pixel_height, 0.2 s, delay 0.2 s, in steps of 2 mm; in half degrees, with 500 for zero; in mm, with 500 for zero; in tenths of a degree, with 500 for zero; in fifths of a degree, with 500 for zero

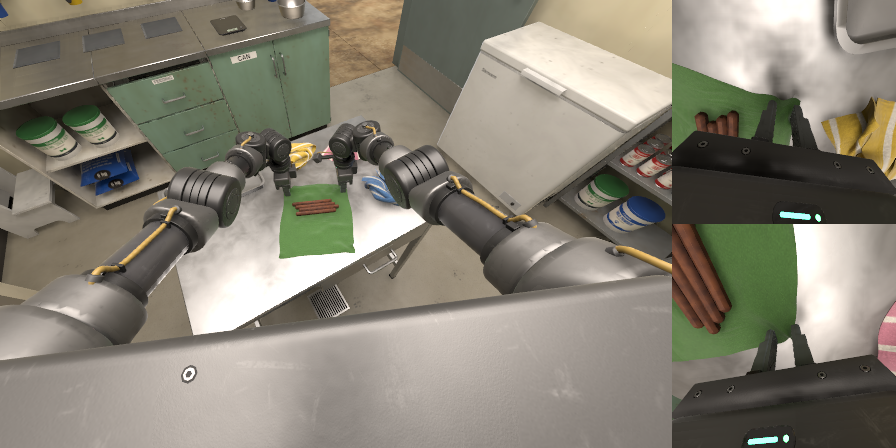R 24 682 552, 0 100 0, -13 0 99, 21. L -177 682 535, 0 100 1, -12 -1 99, 21. Base. Head -7 60. Camera 1535, 0 87 50, 100 0 0

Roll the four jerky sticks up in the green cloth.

R342187425500500500489 L287191425499500500489 B500500500
